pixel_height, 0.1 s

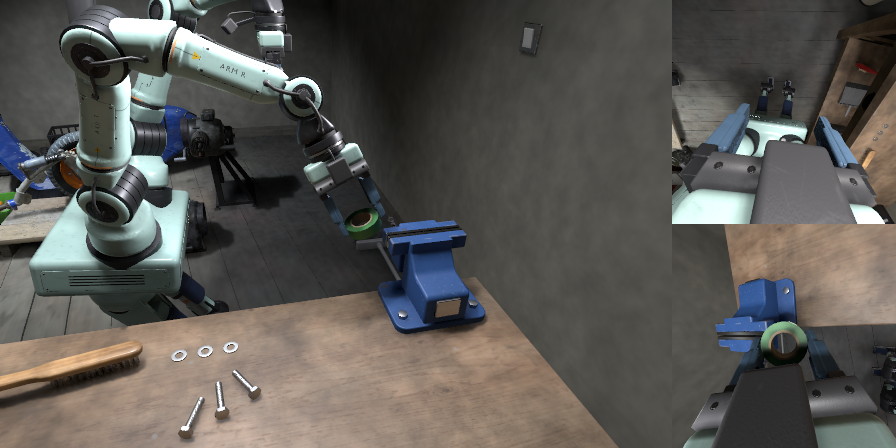R 48 361 632, 46 86 -23, -87 39 -30, 60. L -143 223 1001, 0 100 0, 23 0 -97, 94. Camera 522, 1 51 86, 100 -1 0

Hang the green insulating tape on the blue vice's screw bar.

R373201170505508490490 L272087298
